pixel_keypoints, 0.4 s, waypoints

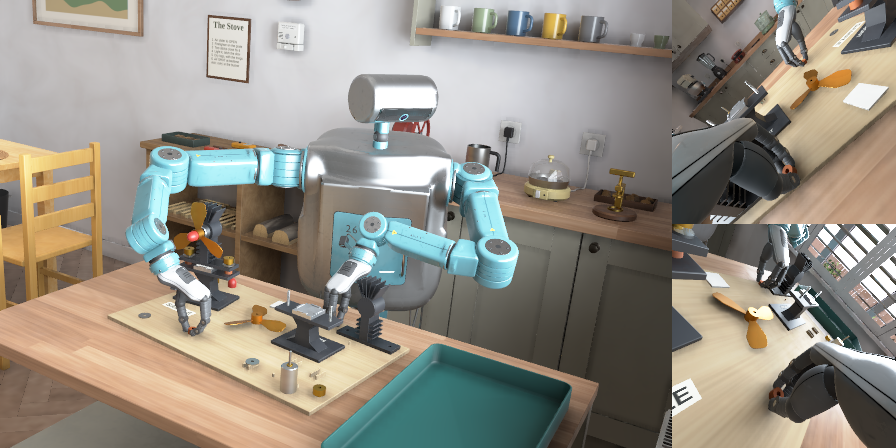R -309 222 1546, -8 96 28, 93 17 -32, 9, tips 15 34 125, 22 60 126, 4 56 125. L 2 216 1648, -7 95 29, 58 -19 79, 9, tips 16 -34 124, 21 -58 125, 4 -59 125. Base. Camera 707, 7 -95 -29

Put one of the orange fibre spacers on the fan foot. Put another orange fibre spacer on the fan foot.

R358568498352645498360647499t502512497i499492497m500497499 L504560498503631496498634500t500494499i500505499m500503500 B500500500
